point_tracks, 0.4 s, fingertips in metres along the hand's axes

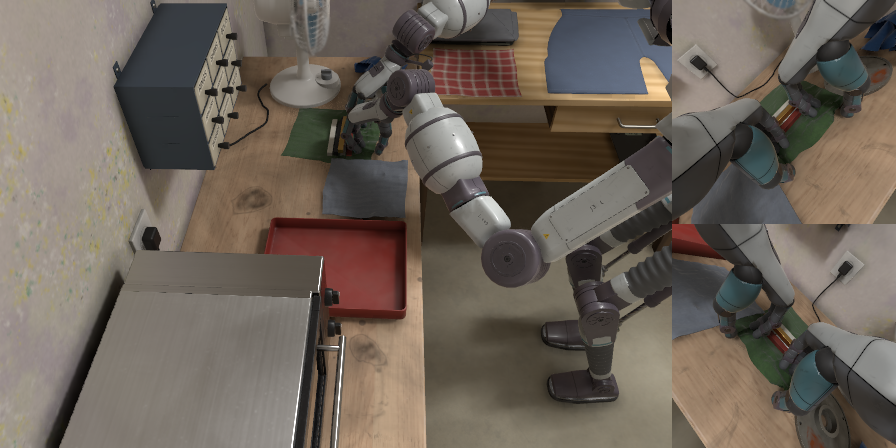R 102 -290 1634, 5 67 74, -96 25 -16, 42, tips 21 27 153, 30 89 155, 6 89 154. L 86 -202 1555, 6 68 73, 90 28 -33, 30, tips 21 -32 153, 29 -83 155, 6 -84 155. Base. Camera 1855, -4 -67 -74
0: (372.1, 79.6, 1.546)
1: (383.0, 114.3, 1.639)
2: (361.7, 119.2, 1.630)
3 thumb: (0.021, 0.027, 0.153)
4 index: (0.030, 0.089, 0.155)
5 middle: (0.006, 0.089, 0.154)
10: (367.3, 107.4, 1.467)
11: (377.2, 147.6, 1.546)
12: (359.4, 143.0, 1.563)
13 thumb: (0.021, -0.032, 0.153)
14 index: (0.029, -0.083, 0.155)
15 middle: (0.006, -0.084, 0.155)
base: (0.000, 0.000, 0.000)

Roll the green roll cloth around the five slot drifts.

0: (380.2, 81.1, 1.546)
1: (390.7, 115.6, 1.640)
2: (370.2, 120.6, 1.631)
3 thumb: (0.022, 0.027, 0.153)
4 index: (0.030, 0.086, 0.155)
5 middle: (0.006, 0.088, 0.154)
10: (375.7, 108.8, 1.469)
11: (385.5, 148.9, 1.547)
12: (367.8, 144.5, 1.564)
13 thumb: (0.022, -0.033, 0.153)
14 index: (0.030, -0.081, 0.154)
15 middle: (0.005, -0.084, 0.155)
